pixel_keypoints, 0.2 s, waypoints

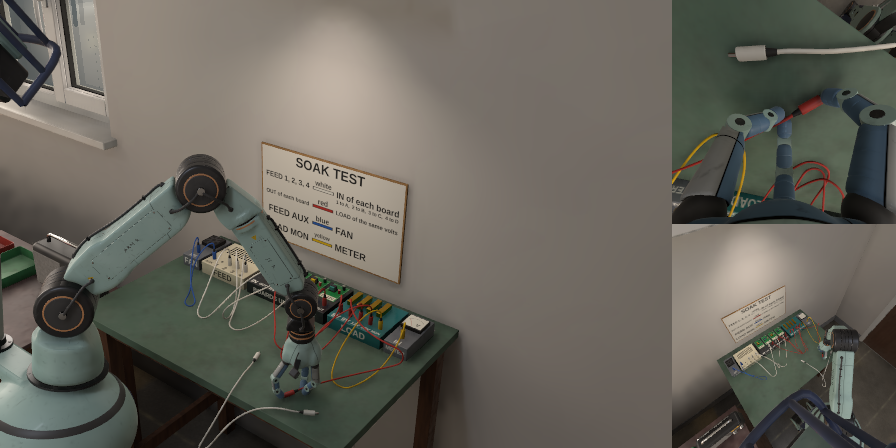R -80 392 1694, -1 89 45, -78 -29 55, 31, tips 0 -8 147, 47 27 145, -8 5 146. Base. Camera 1131, 3 -89 -45

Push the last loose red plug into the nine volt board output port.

R470680502473748502459736499t500501499i499499501m502498499 B500500500
